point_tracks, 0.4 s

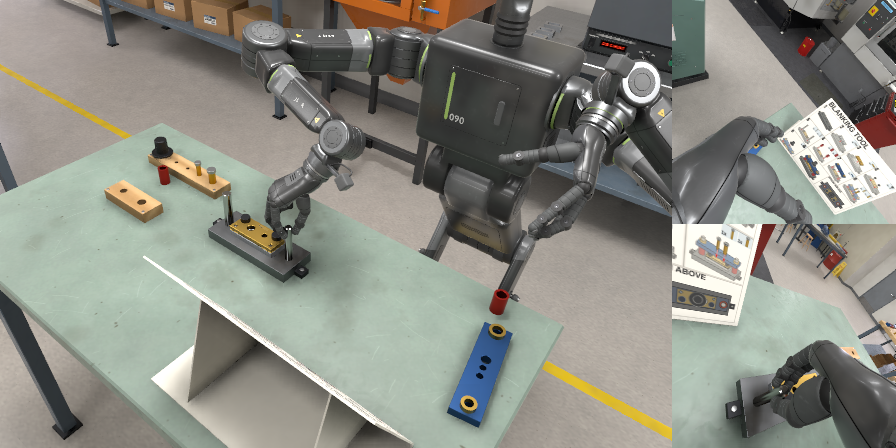R -99 12 1103, -7 78 62, -97 9 -22, 10, tips 15 32 124, 24 56 126, 6 57 126, -10 43 56, -22 42 51. L 271 -46 782, -90 35 24, -23 -88 43, 96, tips 15 12 123, 21 -106 124, 4 -106 125, -13 -107 122, -28 -104 102. Base. Camera 816, 5 -77 -63
0: (287.6, 180.4, 1.029)
1: (294.0, 228.2, 1.106)
2: (279.8, 229.5, 1.100)
3: (0.015, 0.032, 0.124)
4: (0.024, 0.056, 0.126)
5: (0.006, 0.057, 0.126)
6: (-0.010, 0.043, 0.056)
7: (-0.022, 0.042, 0.051)
10: (604.8, 160.3, 0.753)
11: (506.1, 159.0, 0.807)
12: (536.0, 226.6, 0.758)
13: (0.015, 0.012, 0.123)
14: (0.021, -0.106, 0.124)
15: (0.004, -0.106, 0.125)
16: (-0.013, -0.107, 0.122)
17: (-0.028, -0.104, 0.102)
base: (0.000, 0.000, 0.000)

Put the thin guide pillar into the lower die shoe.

0: (296.8, 166.1, 1.004)
1: (304.5, 216.7, 1.081)
2: (284.7, 219.1, 1.069)
3: (0.015, 0.024, 0.124)
4: (0.024, 0.065, 0.126)
5: (0.006, 0.065, 0.126)
6: (-0.010, 0.043, 0.057)
7: (-0.021, 0.041, 0.053)
10: (604.8, 160.1, 0.753)
11: (506.1, 159.0, 0.807)
12: (536.1, 226.5, 0.758)
